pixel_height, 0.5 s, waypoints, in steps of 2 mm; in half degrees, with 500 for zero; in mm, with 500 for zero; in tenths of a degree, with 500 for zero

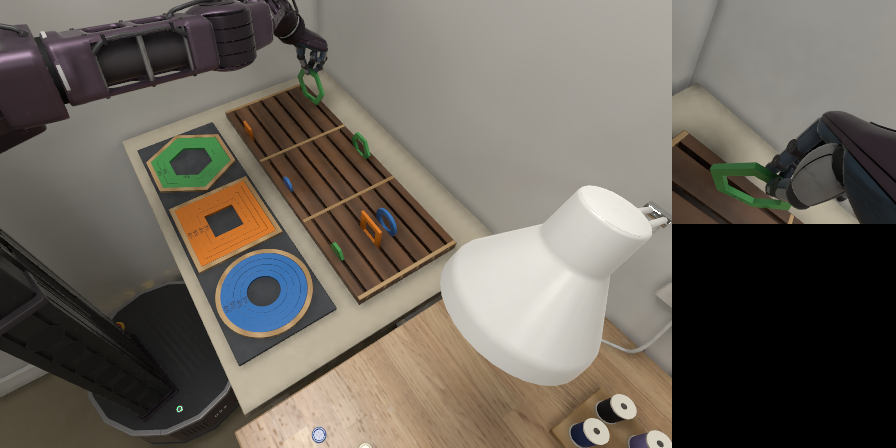R -64 572 873, -2 100 -2, 85 3 53, 2, tips 12 30 105, 21 42 106, 5 46 105, -8 34 49, -18 34 44. Base. Camera 1567, -1 82 58, 100 1 0

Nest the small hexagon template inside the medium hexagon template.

R268076508486500523498t503515495i499496498m500496498r499501498l500500500
